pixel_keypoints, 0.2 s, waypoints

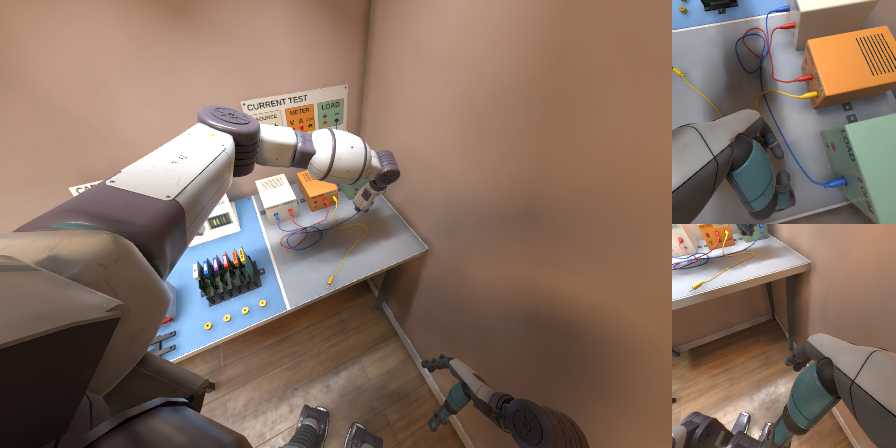R 255 447 598, -54 68 50, 25 -44 86, 119, tips 21 -14 152, 30 130 154, 6 130 154. L 146 -99 943, 37 3 93, 64 -73 -23, 10, tips 24 -36 133, 26 -80 135, 9 -54 93. Base. Head 19 49. Camera 723, 0 -65 -76

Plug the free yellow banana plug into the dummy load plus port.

R631725500t500500500i500500500m500500500 L527468442533468458527481454t500500500i500500500m500500499 B500500500
